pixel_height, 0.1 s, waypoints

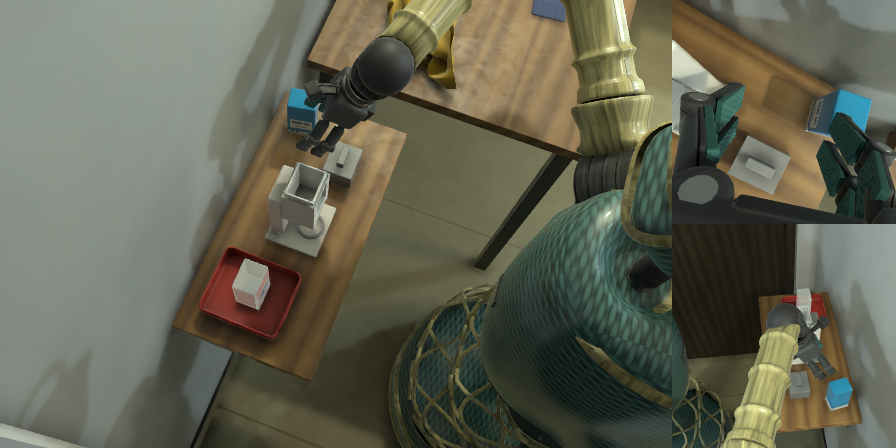R 18 1056 638, -45 89 7, 14 0 99, 80. Camera 1193, 5 92 39, 100 -5 0

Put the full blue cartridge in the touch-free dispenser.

R315111137500501500500
